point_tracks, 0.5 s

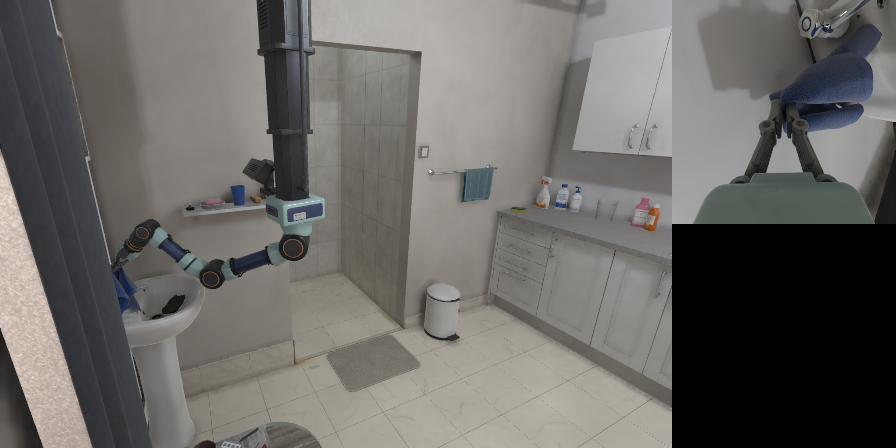R -901 174 1331, -72 65 25, 69 70 19, 4. Base. Camera 1630, 0 -95 -30
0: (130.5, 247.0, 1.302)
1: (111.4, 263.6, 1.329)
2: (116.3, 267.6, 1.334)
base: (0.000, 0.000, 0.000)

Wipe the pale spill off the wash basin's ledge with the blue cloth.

0: (130.1, 236.0, 1.291)
1: (111.3, 253.3, 1.319)
2: (115.4, 256.7, 1.323)
